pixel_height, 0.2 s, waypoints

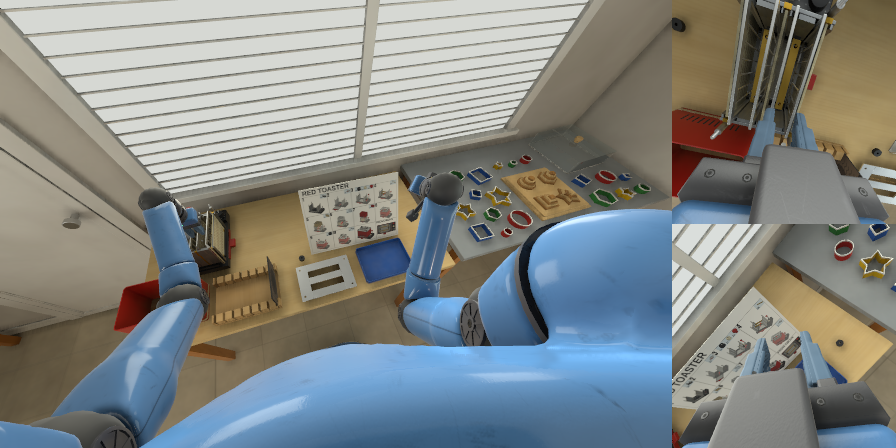R 273 544 505, 11 73 68, 92 19 -35, 40. L -515 701 441, -6 98 16, 94 0 35, 24. Base. Camera 914, 0 83 56, 100 0 0

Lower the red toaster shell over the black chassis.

R418189371 L189234225498482499500 B500500500
